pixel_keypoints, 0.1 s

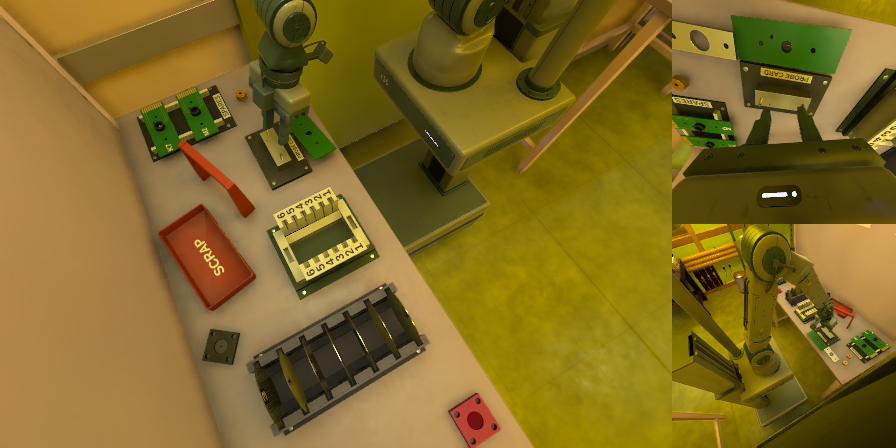R -119 -184 630, -22 49 84, 67 70 -23, 38. Base. Camera 1440, -4 -37 -93

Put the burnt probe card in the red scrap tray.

R449277496430342497463371505 B500500500
